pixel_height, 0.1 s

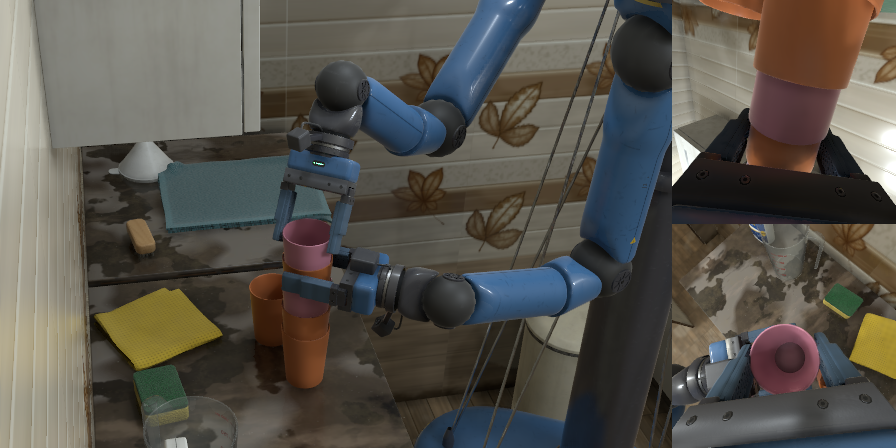R -12 812 1234, -20 83 -52, -93 0 36, 72. L -22 866 1243, -96 -3 29, -29 1 -96, 74. Camera 1073, 2 54 84, 100 -4 0

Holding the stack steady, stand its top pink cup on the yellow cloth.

R306235267499500500490 L299266206500500500483
